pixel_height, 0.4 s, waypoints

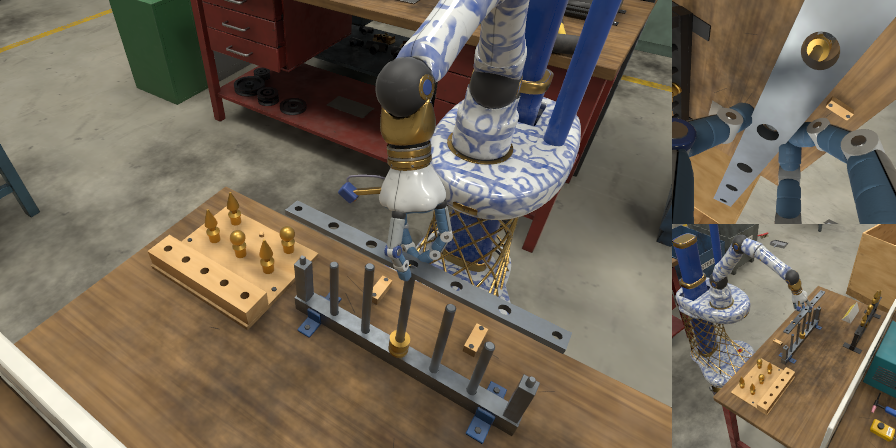R 120 527 467, 12 92 -36, 61 21 76, 20, tips 0 -33 147, 6 8 143, -5 8 142. Base. Camera 777, 0 69 72, 100 0 0

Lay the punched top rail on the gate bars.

R415263244499500500484t500526489i485484487m514486488 B500500500
